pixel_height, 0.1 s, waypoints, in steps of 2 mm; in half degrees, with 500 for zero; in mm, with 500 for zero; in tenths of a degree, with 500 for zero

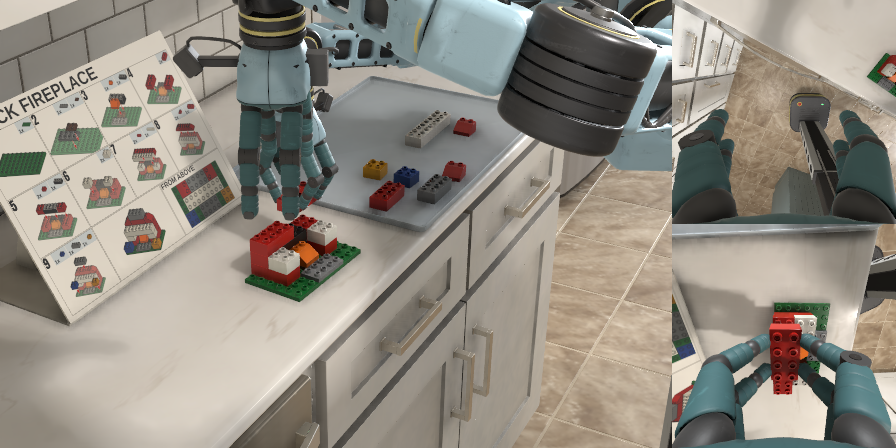R -66 710 1386, 1 100 0, 85 -1 -53, 26, tips 19 -20 131, 19 23 131, -19 22 131, -19 -20 131. L -61 452 923, 0 100 0, 8 0 100, 112, tips 19 66 131, 19 -66 131, -19 -66 131, -19 66 131. Base. Camera 1726, -1 48 88, 100 1 0

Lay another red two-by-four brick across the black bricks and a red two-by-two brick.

R296192507500500501485t500510497i500484495m500482493r500517494 L278171637 B500501500
